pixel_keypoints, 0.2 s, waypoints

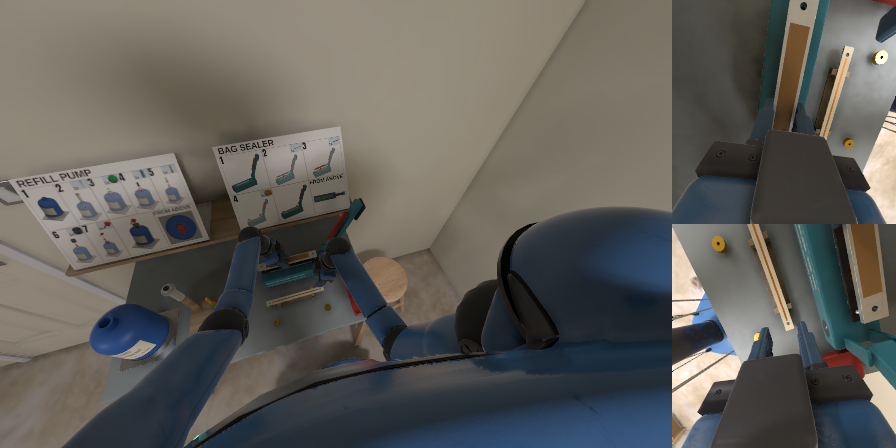R -66 211 885, -33 60 73, -12 -79 60, 38. L -210 153 941, 32 48 81, 28 77 -57, 29. Base. Camera 968, 0 -60 -80

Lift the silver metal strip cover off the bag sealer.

R491558500 L422537476440561481439548474 B500500500
